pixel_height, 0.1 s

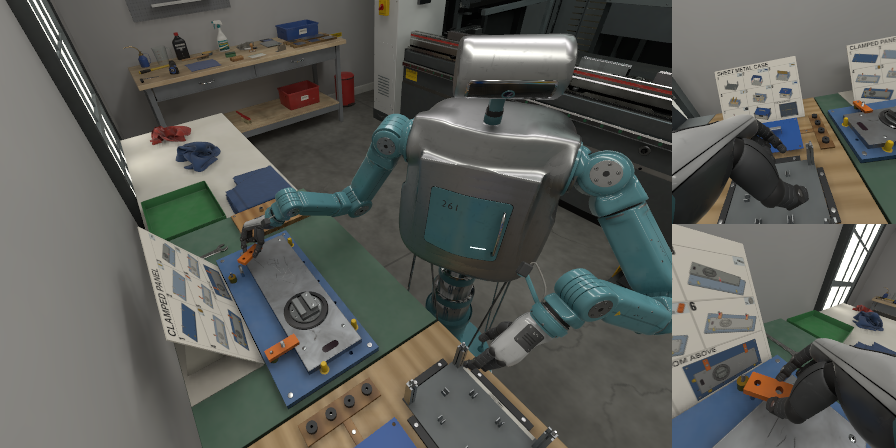R -322 748 765, -28 88 -39, -81 1 59, 13, tips 15 27 124, 20 66 126, 6 45 63. L 240 656 354, -37 87 33, 65 -1 76, 37, tips 15 -11 124, 15 -82 126, 6 -44 74. Base. Camera 828, -4 65 76, 100 7 0

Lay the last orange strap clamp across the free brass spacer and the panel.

R241250080500533500487t504525492i500474490m500500500 L476350172500500500501t500500500i501501500m500500500 B500500500
